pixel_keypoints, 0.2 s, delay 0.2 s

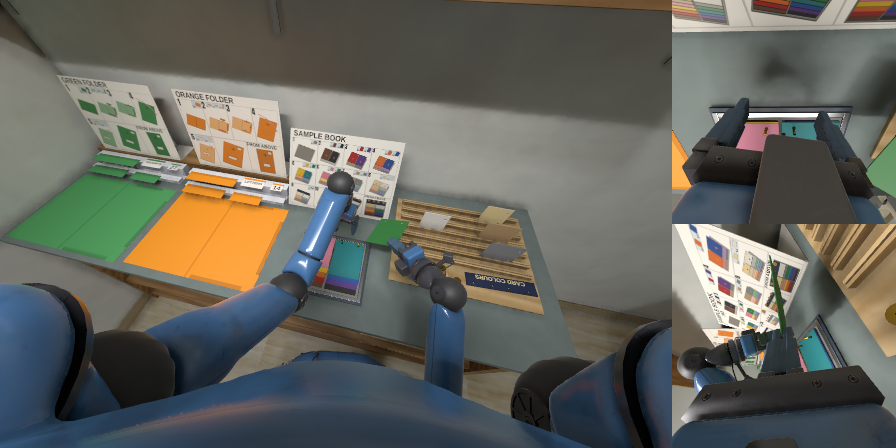R 176 59 690, -34 -44 83, 33 77 55, 1. L 17 6 820, 1 52 85, 91 35 -23, 94. Base. Camera 731, 0 -58 -81

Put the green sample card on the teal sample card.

R571608499542562479542566474 B500500500
